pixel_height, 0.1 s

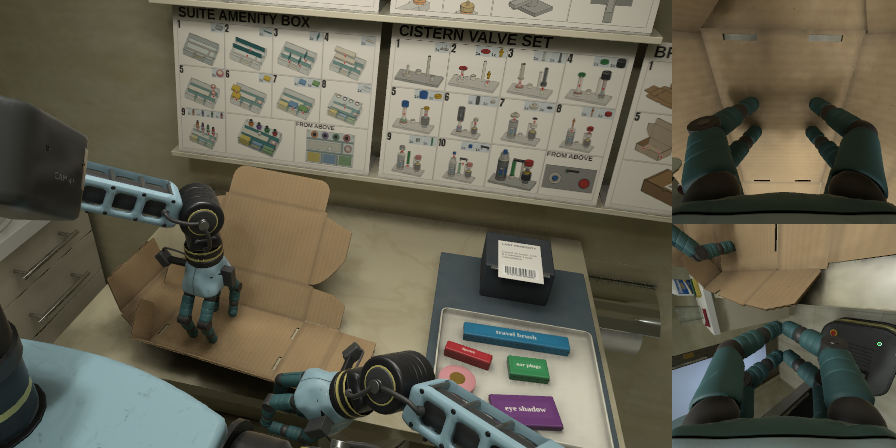R -66 658 519, -68 67 31, 65 74 -17, 0, tips 19 -8 130, 19 5 131, -19 5 131, -19 -8 131. L -195 672 721, 0 100 0, 34 0 94, 51, tips 19 34 131, 19 -34 131, -19 -34 131, -19 34 131. Base. Camera 690, 1 55 84, 100 -2 0

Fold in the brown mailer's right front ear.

R293393038500500500500t500502499i500496498m500495498r500504498 L212323008500500500503t500502500i500499500m500500500r500502500 B500500500
